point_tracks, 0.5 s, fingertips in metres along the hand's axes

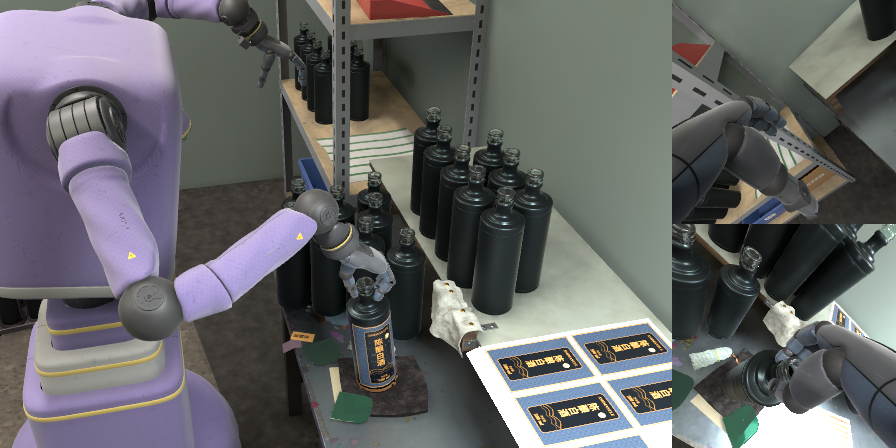R 45 117 1324, -8 85 51, 97 -5 25, 22, tips 20 29 104, 26 66 106, 7 66 106. L -132 -345 1852, 1 84 54, -97 13 -20, 83, tips 17 11 104, 26 -92 107, 7 -92 107. Camera 1029, 0 -85 -53
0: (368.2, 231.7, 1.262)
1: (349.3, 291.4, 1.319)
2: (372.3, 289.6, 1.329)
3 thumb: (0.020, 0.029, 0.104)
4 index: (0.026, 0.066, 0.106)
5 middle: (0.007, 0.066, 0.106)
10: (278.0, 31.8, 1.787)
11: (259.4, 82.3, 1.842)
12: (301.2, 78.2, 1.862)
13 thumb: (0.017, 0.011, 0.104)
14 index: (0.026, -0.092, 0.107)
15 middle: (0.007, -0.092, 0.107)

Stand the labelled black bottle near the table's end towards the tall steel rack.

0: (372.4, 233.0, 1.266)
1: (353.0, 291.9, 1.322)
2: (367.2, 291.6, 1.329)
3 thumb: (0.021, 0.056, 0.090)
4 index: (0.026, 0.046, 0.100)
5 middle: (0.007, 0.057, 0.105)
10: (278.1, 31.9, 1.787)
11: (259.5, 82.4, 1.842)
12: (301.3, 78.2, 1.862)
